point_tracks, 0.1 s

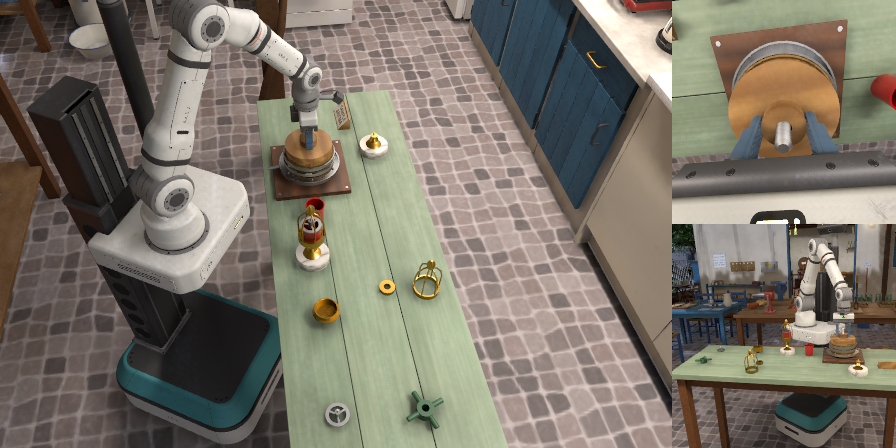R -79 -243 1646, 0 64 77, 13 77 -63, 49. Base. Camera 1239, 1 -64 -77
0: (305.7, 104.5, 1.553)
1: (306.0, 129.8, 1.667)
2: (308.4, 146.1, 1.624)
base: (0.000, 0.000, 0.000)

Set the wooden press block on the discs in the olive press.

0: (305.7, 104.6, 1.553)
1: (305.7, 128.2, 1.672)
2: (308.7, 147.9, 1.619)
